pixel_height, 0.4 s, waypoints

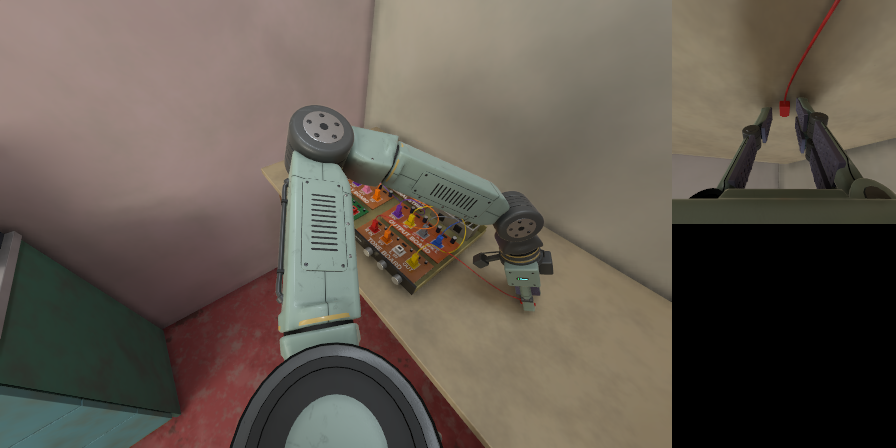R 434 520 244, 49 84 -22, 41 0 91, 30. Base. Camera 547, 0 75 67, 100 0 0

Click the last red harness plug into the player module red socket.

R526296026500500500470
